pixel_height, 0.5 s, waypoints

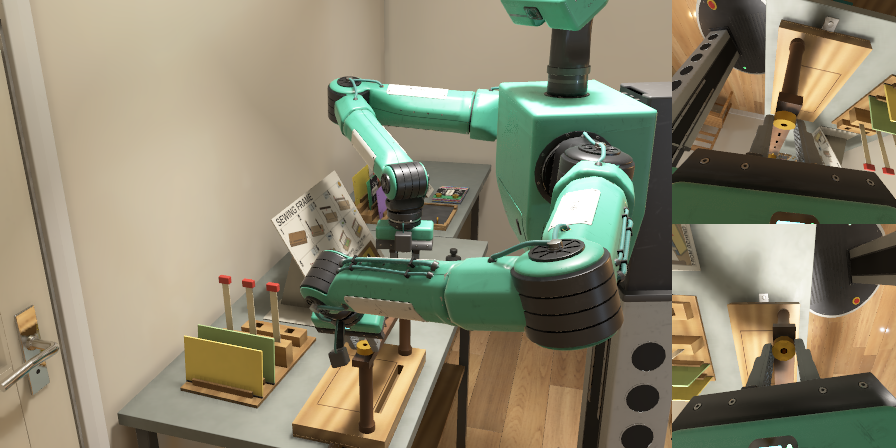R 120 599 1275, 0 100 -1, 99 0 -17, 28. L 27 595 1020, 24 81 54, -94 5 34, 27. Base. Camera 802, -1 35 94, 100 3 0

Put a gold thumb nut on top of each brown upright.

R404278202501500500472 L363342206500500500511 B500500500
